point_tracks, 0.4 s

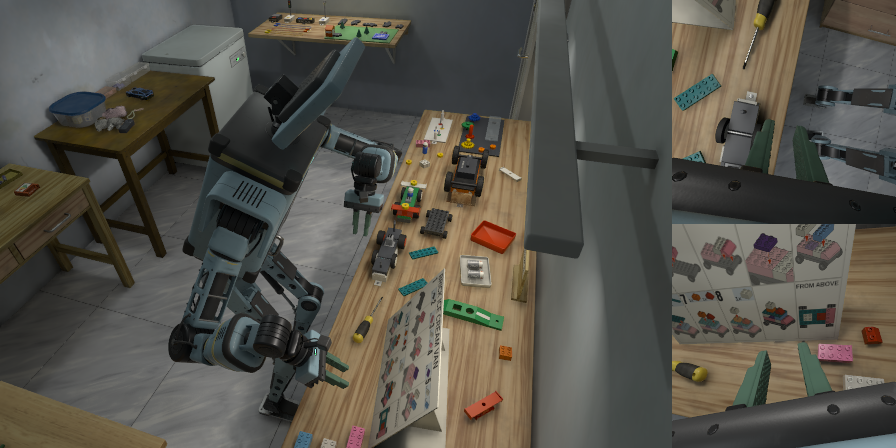R 15 351 1095, 72 54 44, -2 64 -76, 32. L 76 21 1460, -8 94 33, -94 -18 28, 23. Base. Camera 1127, -4 -76 -64
0: (302.6, 352.7, 1.043)
1: (341.6, 364.5, 1.115)
2: (341.4, 384.6, 1.075)
10: (363.5, 192.6, 1.420)
11: (353.1, 228.6, 1.466)
12: (366.4, 231.2, 1.454)
base: (0.000, 0.000, 0.000)

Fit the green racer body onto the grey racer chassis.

0: (302.7, 352.7, 1.043)
1: (341.7, 364.5, 1.115)
2: (341.5, 384.6, 1.075)
10: (363.6, 192.6, 1.421)
11: (353.2, 228.6, 1.466)
12: (366.4, 231.2, 1.454)
base: (-0.003, -0.035, 0.000)
